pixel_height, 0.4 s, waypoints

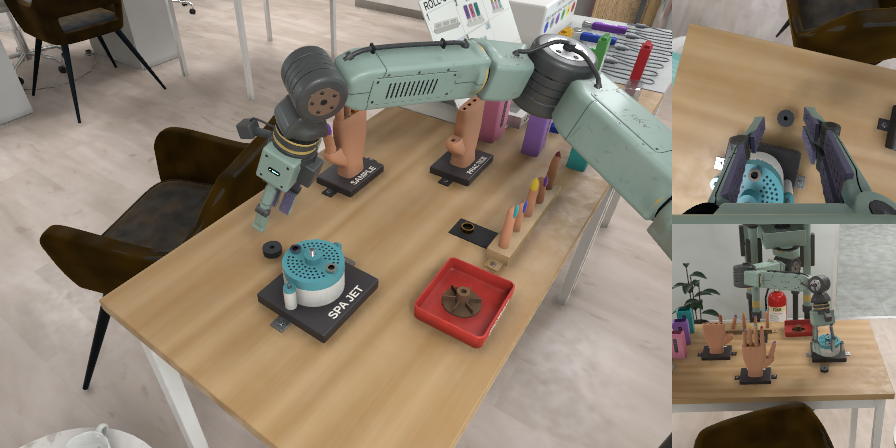R -116 477 615, -34 93 16, 43 0 90, 49. Base. Camera 579, -2 64 77, 100 3 0

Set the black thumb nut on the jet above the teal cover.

R269221074500496497499 B500500500
